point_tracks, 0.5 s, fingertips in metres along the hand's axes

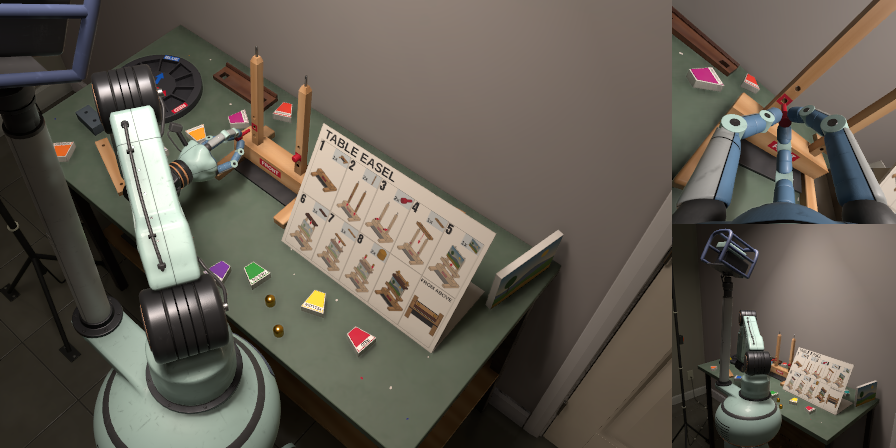R -231 -196 1594, 67 -54 52, 74 37 -57, 10, tips 0 -11 146, 11 7 147, -12 8 146. Base. Camera 1304, 0 -58 -81
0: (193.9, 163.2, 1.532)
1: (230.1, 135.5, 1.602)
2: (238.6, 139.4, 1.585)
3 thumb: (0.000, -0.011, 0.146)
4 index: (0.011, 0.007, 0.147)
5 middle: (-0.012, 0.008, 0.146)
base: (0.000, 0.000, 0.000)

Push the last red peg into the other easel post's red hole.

0: (197.7, 160.3, 1.541)
1: (235.7, 133.7, 1.607)
2: (241.3, 136.3, 1.595)
3 thumb: (0.000, -0.001, 0.141)
4 index: (-0.003, 0.000, 0.139)
5 middle: (0.002, 0.000, 0.138)
